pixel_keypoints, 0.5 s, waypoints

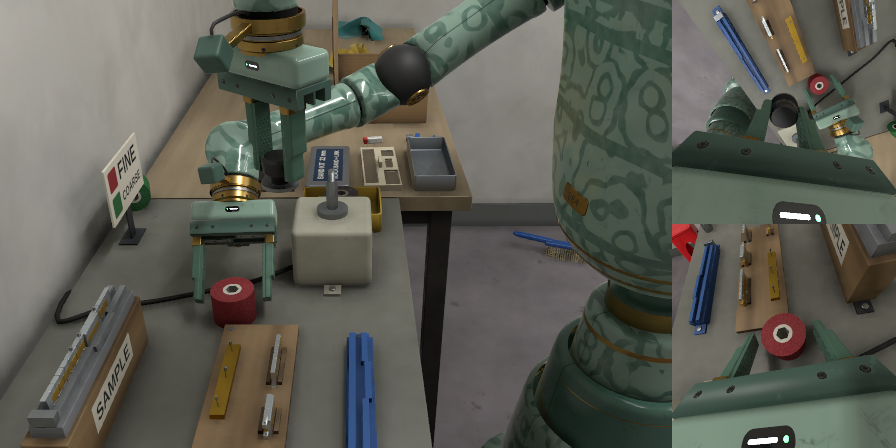R -134 88 849, 3 93 -36, -100 3 -2, 76. L -59 -63 672, 2 87 49, -75 -31 59, 34. Base. Camera 528, -2 -87 -49

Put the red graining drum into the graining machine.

R398480498422606497371608498 L433233500435404485449411515 B500500500
